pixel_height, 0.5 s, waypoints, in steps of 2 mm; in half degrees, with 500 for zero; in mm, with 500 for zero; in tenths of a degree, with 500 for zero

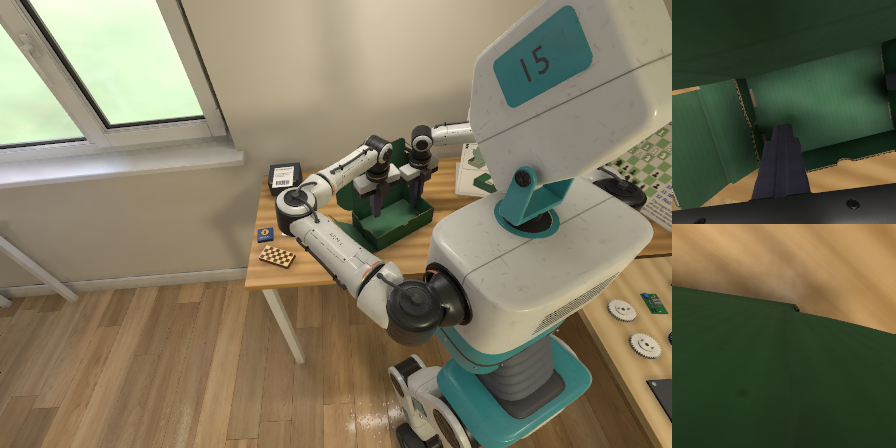R 202 852 863, 0 100 0, 86 0 51, 9. L 56 783 753, -1 100 8, 91 -2 42, 0. Base. Camera 1648, -7 74 67, 100 9 0

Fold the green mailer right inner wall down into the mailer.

R413201395500502500498 L404199435544545506500 B500500500
